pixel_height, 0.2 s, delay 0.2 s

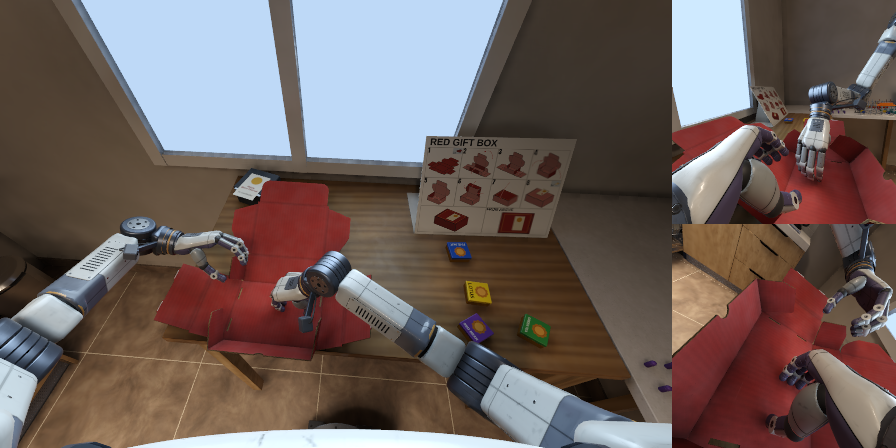R -110 690 295, 5 100 -1, -96 5 26, 50, tips 15 13 125, 21 78 126, 4 80 125, -13 80 122, -28 82 110. L -257 593 356, 62 68 -40, -77 42 -48, 51, tips 15 -14 124, 21 -79 125, 4 -80 125, -13 -81 122, -27 -82 109. Base. Head 0 50. Camera 709, 0 76 64, 100 0 0

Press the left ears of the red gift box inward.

R294310010499500497507t500500500i500511500m500502501r500500500l500500500 L236267115491499497500t500500500i500500500m500500500r500500500l500500500 B500500500
